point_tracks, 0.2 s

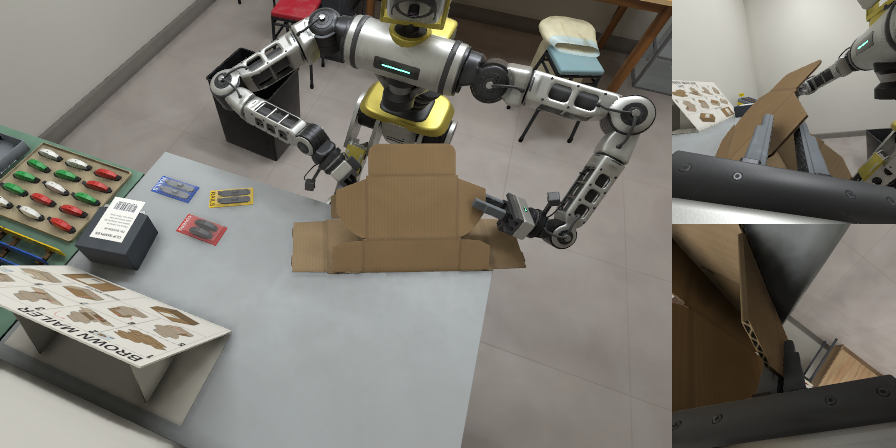R 85 -59 999, 70 70 16, -4 -18 98, 3. L 329 -56 924, -92 -38 -5, 19 -57 80, 26. Base. Camera 1630, 2 -56 -83
0: (335.5, 165.0, 0.980)
1: (369.4, 200.2, 0.988)
2: (368.3, 199.0, 1.011)
10: (523.3, 218.5, 0.930)
11: (475.8, 193.9, 0.942)
12: (477.8, 204.3, 0.905)
base: (0.000, 0.000, 0.000)

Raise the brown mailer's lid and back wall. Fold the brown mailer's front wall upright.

0: (335.9, 164.6, 0.981)
1: (369.3, 200.1, 0.990)
2: (368.5, 199.0, 1.009)
10: (523.4, 218.2, 0.931)
11: (475.7, 193.8, 0.944)
12: (477.6, 204.1, 0.907)
